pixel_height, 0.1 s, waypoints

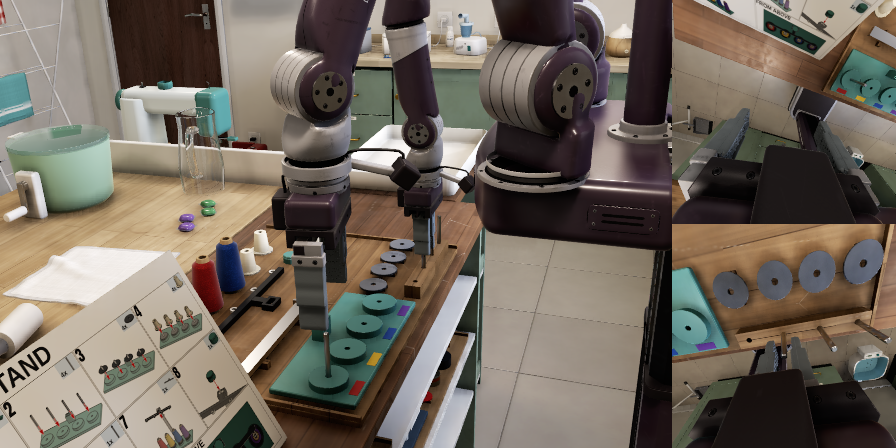R 141 567 1272, 2 100 -1, 36 0 93, 22. L -29 367 706, 0 100 1, 19 -1 98, 94. Base. Camera 650, -2 38 93, 100 4 0

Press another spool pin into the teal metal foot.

R423248073501500500500 L324292283499501500500 B500500500
